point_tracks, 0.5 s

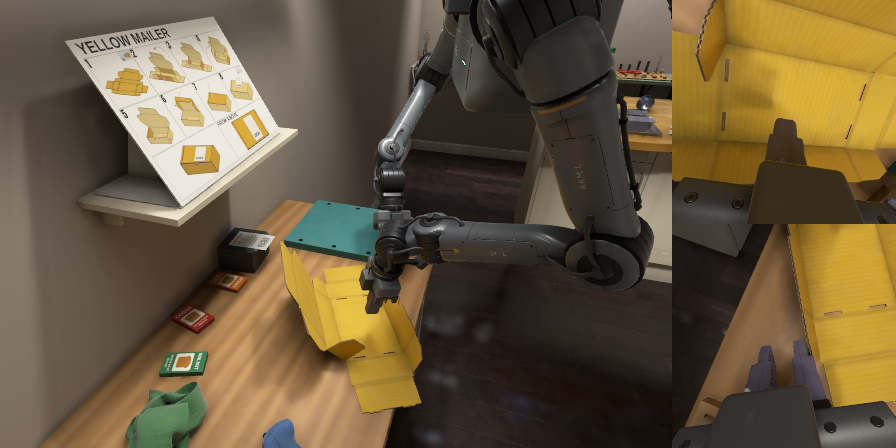R 156 87 1167, 2 100 -7, -98 1 -21, 21. L 83 191 980, -16 76 63, -18 -65 73, 0. Base. Camera 1569, 0 -86 -51
0: (390.9, 211.0, 1.176)
1: (399.4, 254.7, 1.172)
2: (385.1, 255.0, 1.163)
10: (383.9, 270.7, 0.904)
11: (370.4, 303.2, 0.987)
12: (372.5, 310.2, 0.972)
base: (0.000, 0.000, 0.000)

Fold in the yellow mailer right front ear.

0: (391.1, 210.8, 1.174)
1: (396.1, 254.6, 1.168)
2: (388.9, 254.8, 1.164)
10: (383.9, 270.6, 0.904)
11: (370.4, 303.1, 0.987)
12: (372.5, 310.1, 0.972)
